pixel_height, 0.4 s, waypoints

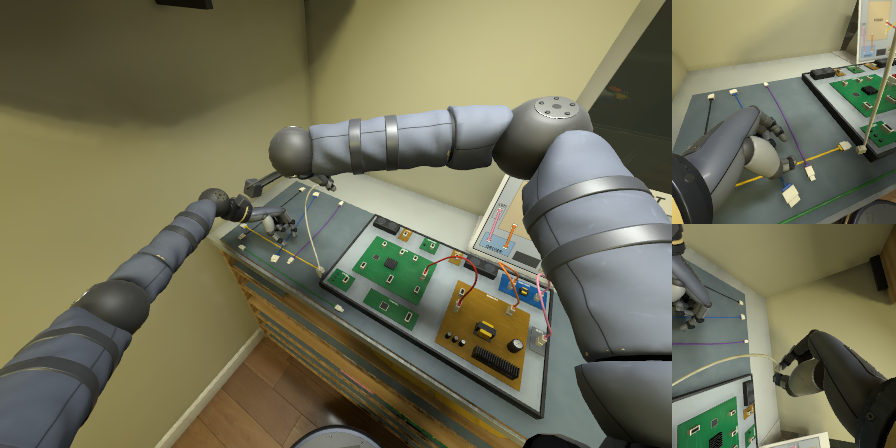R -12 352 478, 46 85 24, -26 -14 96, 0, tips 16 37 125, 16 59 127, 6 45 63, -10 43 56, -22 42 51. L -139 564 496, 48 81 -34, -57 0 -82, 14, tips 15 -26 125, 15 -67 125, 6 -44 74, -10 -40 66, -22 -39 60. Base. Camera 625, 0 71 70, 100 0 0

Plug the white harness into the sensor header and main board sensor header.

R327183300498528518499t502519493i504477491m500499501r500500500l501499501 L288237062500500501499t500499500i500500500m499500498l500500500
